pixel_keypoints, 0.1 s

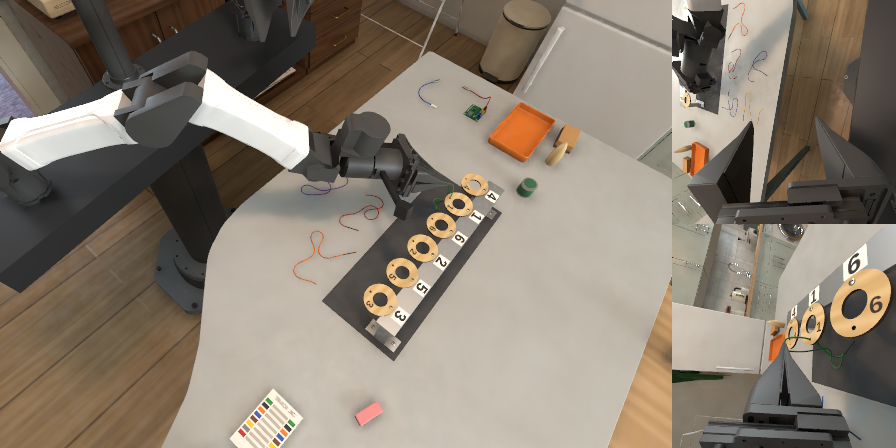R 204 -77 708, 94 1 33, -24 69 68, 0. L -118 -379 760, 13 90 43, -86 -11 50, 75. Camera 1439, 7 -52 -85

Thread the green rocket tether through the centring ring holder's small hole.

R550440516609438515604451515 L427123500
